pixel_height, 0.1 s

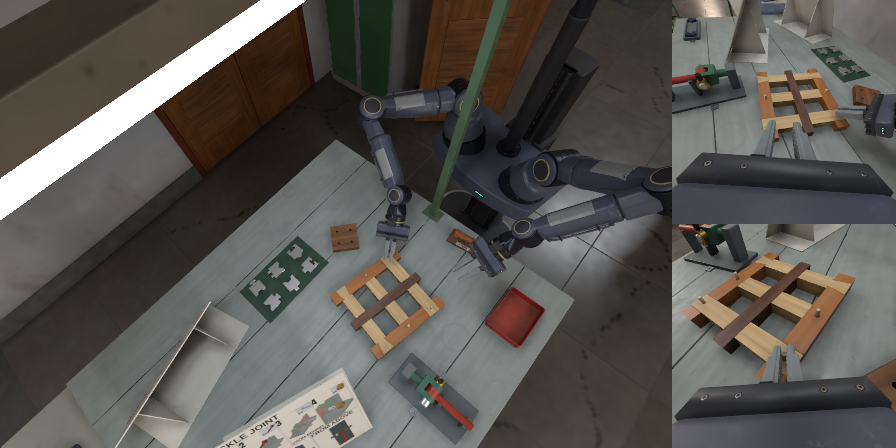R 86 1202 476, -19 63 -75, -97 0 24, 7. L 286 1070 363, -76 57 -31, -38 0 93, 24. Base. Camera 1251, -7 89 45, 100 8 0

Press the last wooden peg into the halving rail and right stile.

R387257042500500500493 L458272181 B500500500
